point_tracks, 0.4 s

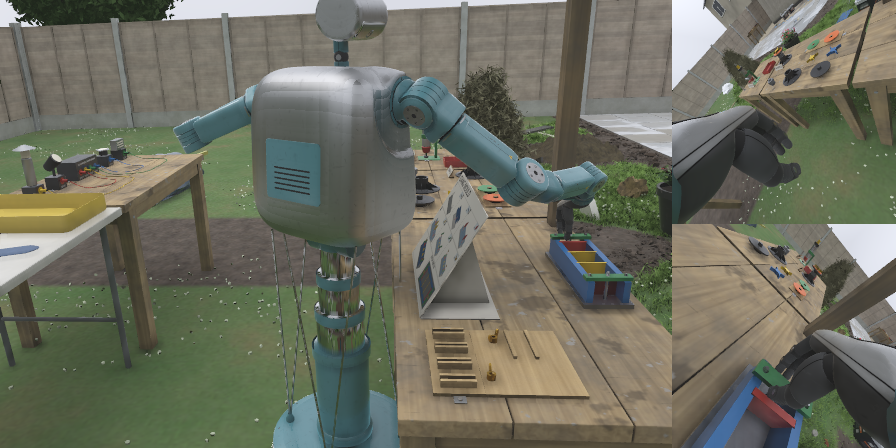R 680 28 1619, 5 95 32, 8 -32 94, 21, tips 15 28 125, 21 64 126, 4 64 125. L -182 -256 1960, 3 95 32, -63 27 -73, 24, tips 15 -27 124, 21 -66 125, 4 -66 125. Base. Camera 655, -4 -95 -32
0: (567.2, 193.6, 1.581)
1: (565.9, 234.8, 1.600)
2: (561.5, 230.2, 1.638)
3: (0.015, 0.028, 0.125)
4: (0.021, 0.064, 0.126)
5: (0.004, 0.064, 0.125)
10: (282.2, 118.2, 1.921)
11: (280.0, 152.9, 1.944)
12: (288.6, 150.8, 1.976)
13: (0.015, -0.027, 0.124)
14: (0.021, -0.066, 0.125)
15: (0.004, -0.066, 0.125)
base: (0.000, 0.000, 0.000)

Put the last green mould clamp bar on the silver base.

0: (567.2, 193.7, 1.581)
1: (566.4, 235.5, 1.595)
2: (561.0, 229.8, 1.643)
3: (0.015, 0.024, 0.124)
4: (0.021, 0.069, 0.125)
5: (0.004, 0.069, 0.125)
10: (282.2, 118.2, 1.921)
11: (279.9, 152.9, 1.944)
12: (288.6, 150.8, 1.976)
